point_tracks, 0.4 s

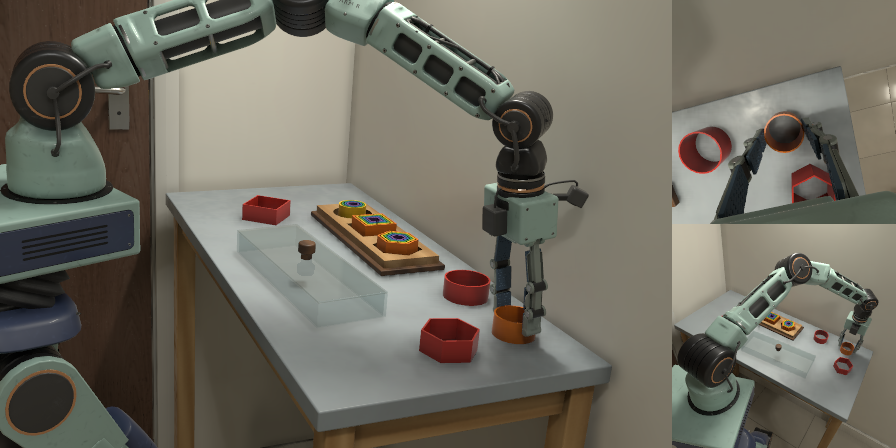R 260 124 1210, 5 93 36, 38 31 -87, 62. Base. Camera 522, 6 -95 -31
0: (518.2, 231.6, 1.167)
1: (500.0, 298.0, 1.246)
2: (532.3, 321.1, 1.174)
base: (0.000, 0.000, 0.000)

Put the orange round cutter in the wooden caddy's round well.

0: (516.5, 212.4, 1.167)
1: (499.0, 280.5, 1.244)
2: (530.2, 301.7, 1.175)
